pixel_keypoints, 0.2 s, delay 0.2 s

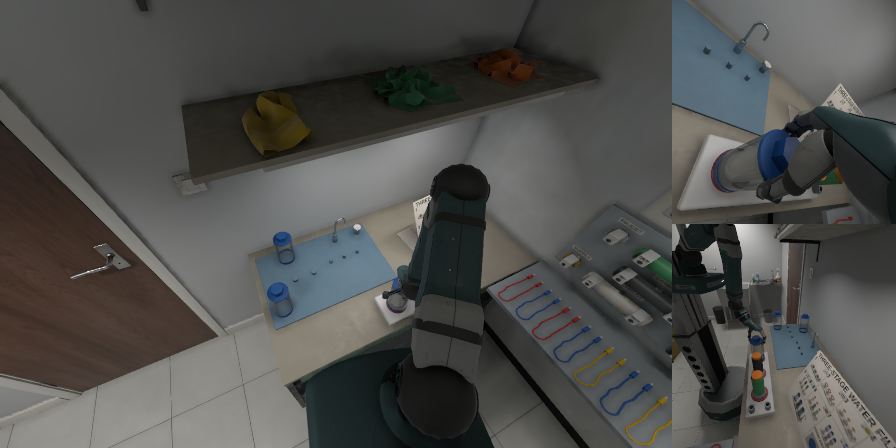R 252 234 981, 16 66 74, 6 -75 65, 77, tips 15 1 124, 24 94 126, 6 93 125. Base. Head -10 49. Camera 1078, 0 -66 -75

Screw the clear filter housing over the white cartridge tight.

R568566501567607505565576497i500496500m500498500 B500500500
